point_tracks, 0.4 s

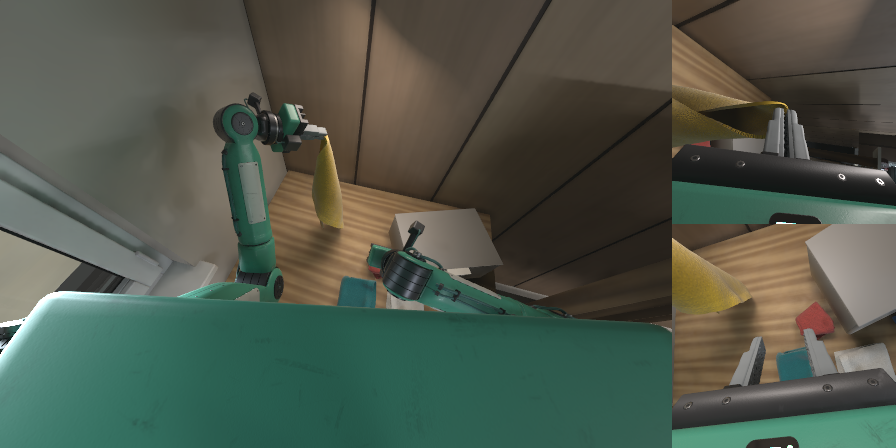R 135 76 630, 2 -10 99, 96 27 1, 45. L -40 -232 576, 77 -17 62, 54 -34 -77, 2. Base. Head 3 58. Camera 1702, 0 -53 -85
0: (393.7, 261.7, 0.510)
1: (372.1, 246.9, 0.629)
2: (394.3, 253.1, 0.630)
10: (276.0, 128.3, 0.502)
11: (321.7, 129.7, 0.567)
12: (317.4, 135.4, 0.584)
base: (0.000, 0.000, 0.000)
head: (0.052, 1.012)

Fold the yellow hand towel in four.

0: (393.7, 261.7, 0.510)
1: (372.0, 246.8, 0.629)
2: (394.3, 253.0, 0.630)
10: (276.4, 128.3, 0.501)
11: (321.3, 129.3, 0.569)
12: (317.8, 135.2, 0.584)
head: (0.050, 1.011)
